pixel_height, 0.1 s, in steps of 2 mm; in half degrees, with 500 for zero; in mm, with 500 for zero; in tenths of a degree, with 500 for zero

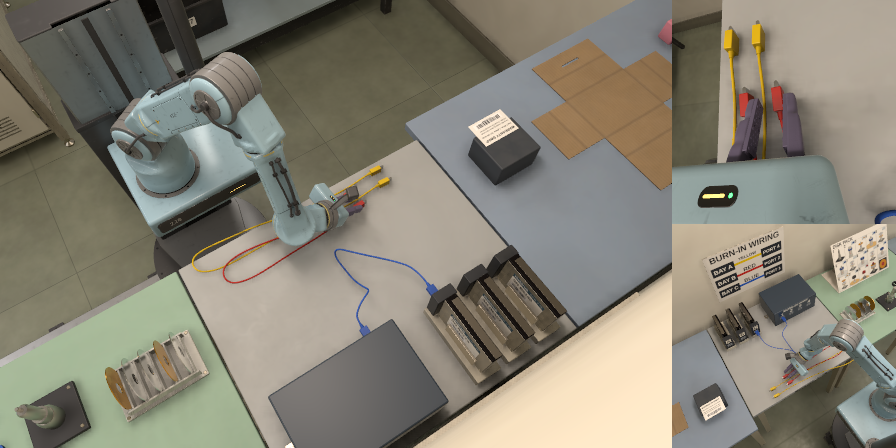R 11 1088 592, 69 54 48, 57 1 -82, 24. Base. Camera 1981, -3 89 45, 100 3 0

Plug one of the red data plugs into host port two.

R358207441500500500500
